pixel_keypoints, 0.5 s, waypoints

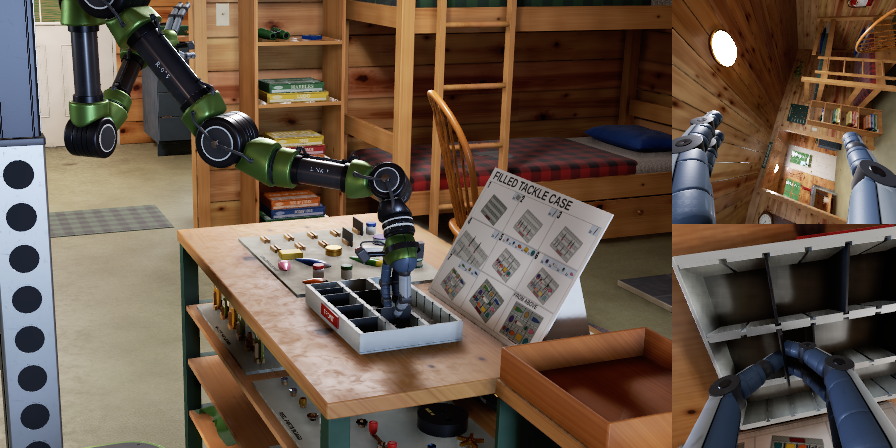R 115 160 1960, -4 94 35, -30 -35 89, 0, tips 0 -7 145, 12 7 147, -12 8 146. L -423 -548 2919, 35 -51 78, 9 85 52, 126, tips 0 75 145, 12 -74 147, -12 -74 147. Base. Camera 718, 1 -97 -26

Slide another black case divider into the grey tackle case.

R563547502t500519489i500482491m500484492 L331235500356248500347175500i500500500m500500500 B500500500
